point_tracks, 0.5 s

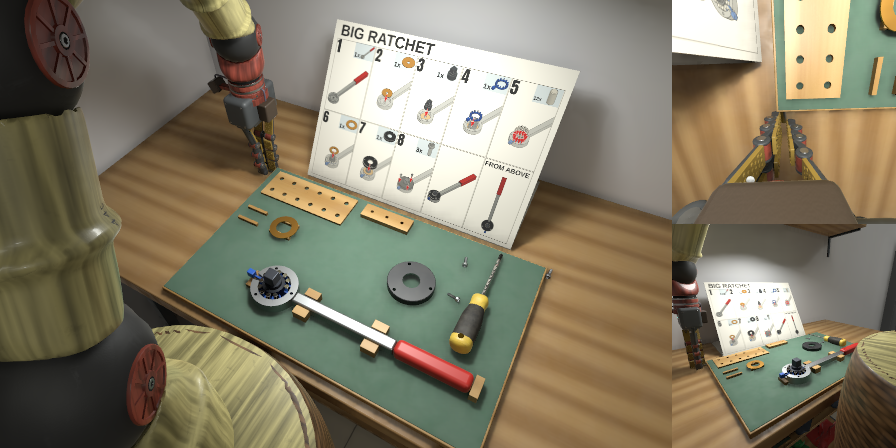R -149 -126 970, 6 66 75, -50 67 -55, 7. Camera 654, -6 -66 -75
0: (253.0, 114.8, 0.880)
1: (267.6, 159.1, 0.977)
2: (260.2, 166.8, 0.962)

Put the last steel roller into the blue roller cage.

0: (250.6, 107.2, 0.865)
1: (265.3, 153.4, 0.961)
2: (258.2, 160.4, 0.948)
